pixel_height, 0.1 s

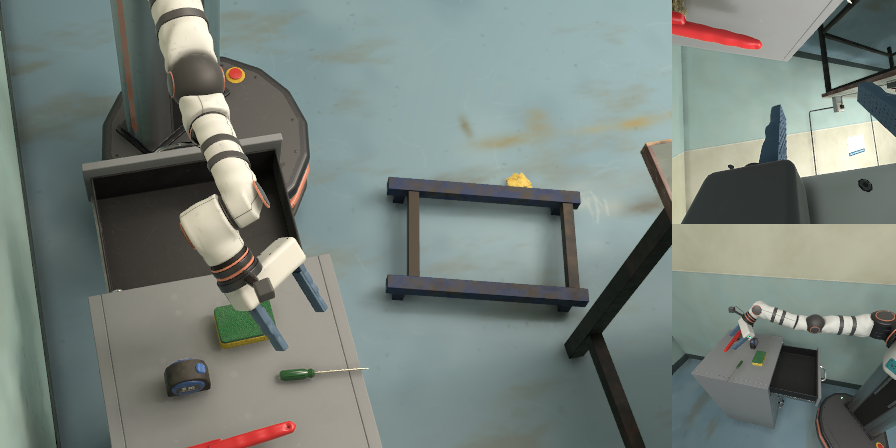R 63 1500 620, 54 62 -56, 63 14 76, 81. Camera 1834, 8 87 48, 100 -10 0

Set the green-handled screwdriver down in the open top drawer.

R279344314
